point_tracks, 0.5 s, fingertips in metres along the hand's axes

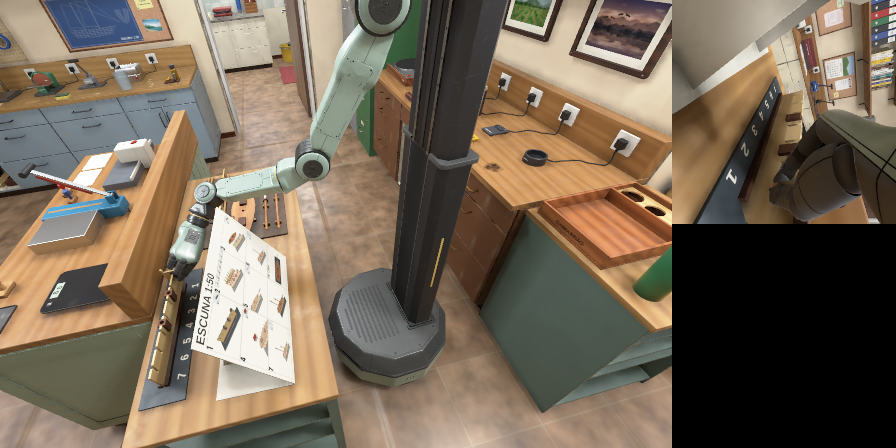R -481 156 941, -54 74 40, 15 56 -82, 0, tips 20 47 148, 22 65 150, 8 54 76, -13 52 67. Base. Camera 796, -7 -73 -68
0: (193.8, 245.8, 0.892)
1: (181.0, 271.0, 0.949)
2: (179.3, 275.5, 0.932)
3 thumb: (0.020, 0.047, 0.148)
4 index: (0.022, 0.065, 0.150)
5 middle: (0.008, 0.054, 0.076)
6 ring: (-0.013, 0.052, 0.067)
base: (0.000, 0.000, 0.000)

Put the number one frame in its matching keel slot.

0: (194.3, 246.8, 0.895)
1: (181.5, 271.8, 0.952)
2: (179.8, 276.3, 0.935)
3 thumb: (0.023, 0.062, 0.143)
4 index: (0.024, 0.049, 0.144)
5 middle: (0.008, 0.054, 0.075)
